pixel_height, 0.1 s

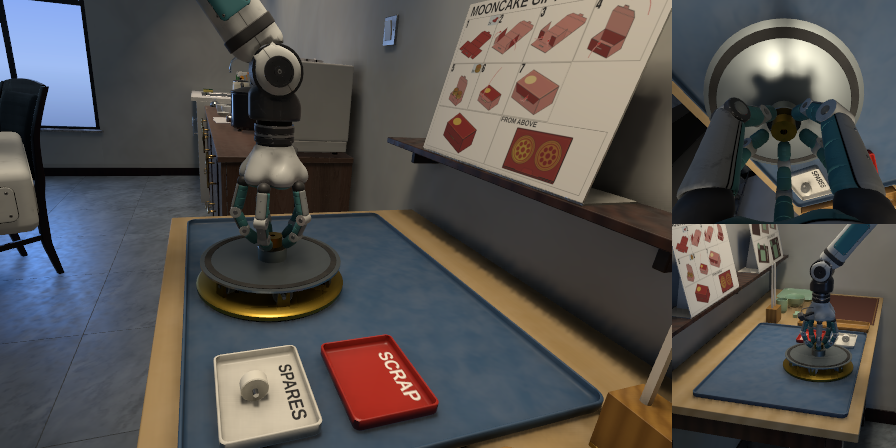R -86 249 613, 0 100 0, 45 0 -89, 40, tips 0 -28 146, 27 -9 147, 17 23 147, -16 23 147, -27 -8 146. Camera 342, 2 34 94, 100 -7 0

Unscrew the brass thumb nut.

R272234093500553500493t500504500i496501500m497496500r502496500l503501500
